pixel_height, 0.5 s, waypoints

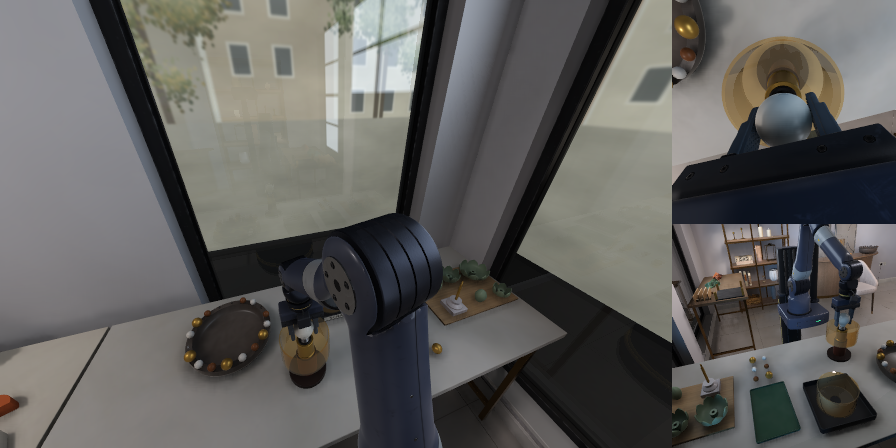R -90 586 404, 1 100 1, 95 -1 31, 54. Base. Camera 775, 0 50 87, 100 0 0

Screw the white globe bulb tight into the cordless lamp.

R303332183500588501494 B500500500
